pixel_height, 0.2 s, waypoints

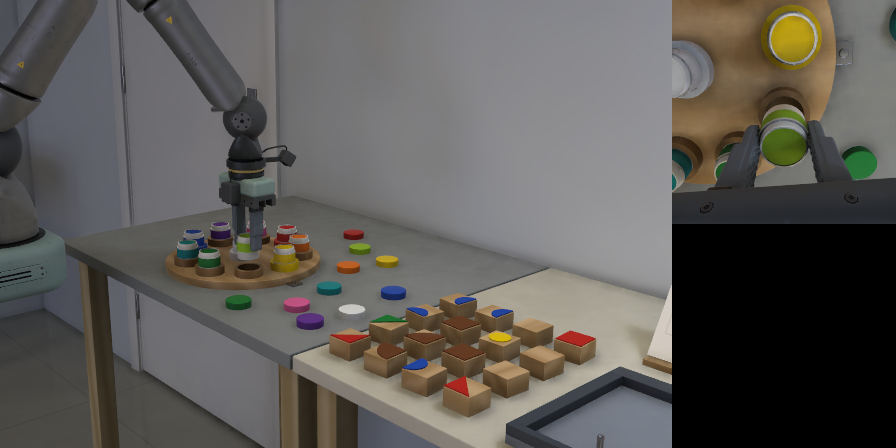R -159 444 1516, 0 100 0, 66 0 -75, 39. Camera 522, 0 26 97, 100 0 0

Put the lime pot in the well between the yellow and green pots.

R247250060500500500490
